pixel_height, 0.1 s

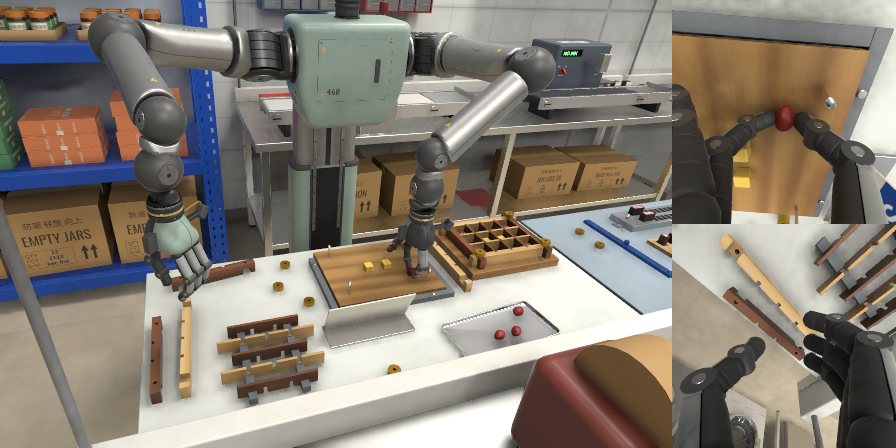R -276 540 685, 0 100 0, 93 0 -38, 36, tips 0 -27 145, 23 26 147, 0 26 147, -23 26 147. L 223 668 938, -1 100 4, 30 4 -95, 15, tips 0 18 145, 23 -90 139, 0 -15 147, -23 -90 139. Base. Camera 713, 2 50 86, 100 -4 0

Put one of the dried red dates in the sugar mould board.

R177282173500500500499t500500500i500500500m500500500r500500500 L411267045500500500485t500499500i500499499m500502500r500499499 B500500500
